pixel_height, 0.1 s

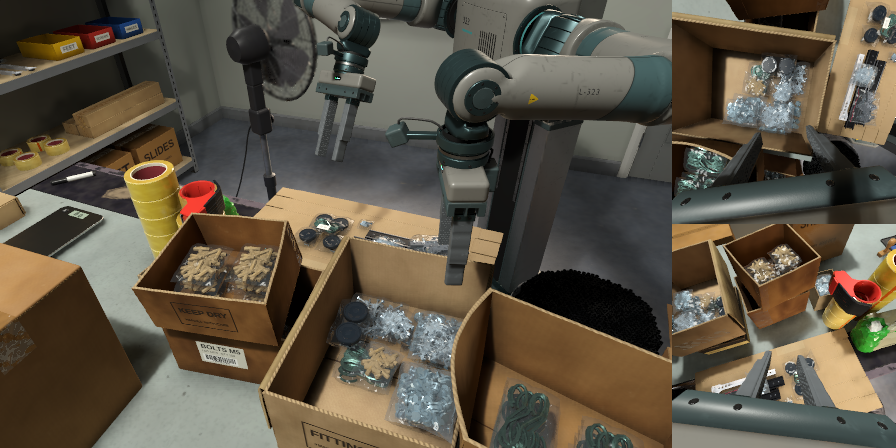R -36 438 862, -28 88 -39, -66 12 74, 46. L 149 442 513, 1 100 1, 8 -1 100, 80. Camera 714, -3 59 81, 100 5 0

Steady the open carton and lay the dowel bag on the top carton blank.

R337165273486486514500 L423267271499518501500
